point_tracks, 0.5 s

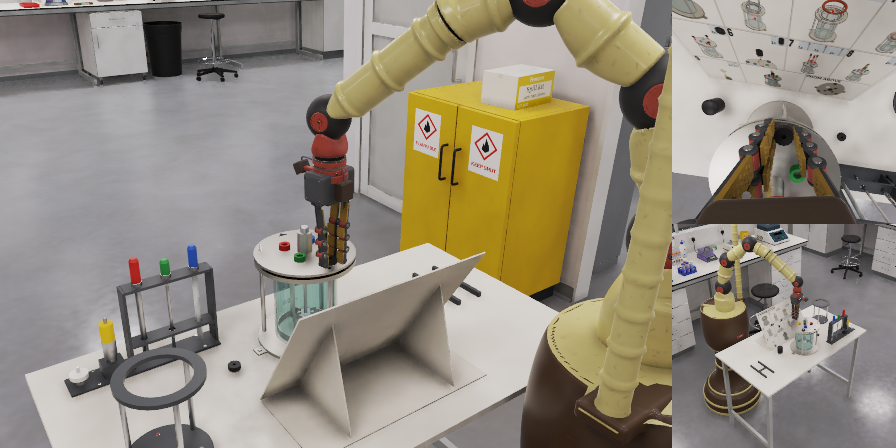R -11 61 1251, 0 91 41, -69 30 -66, 24. Base. Camera 810, 1 -91 -41
0: (328.8, 197.4, 1.203)
1: (337.0, 250.1, 1.266)
2: (321.5, 257.5, 1.237)
base: (0.000, 0.000, 0.000)

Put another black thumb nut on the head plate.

0: (329.2, 200.4, 1.205)
1: (333.0, 254.9, 1.261)
2: (326.0, 258.2, 1.247)
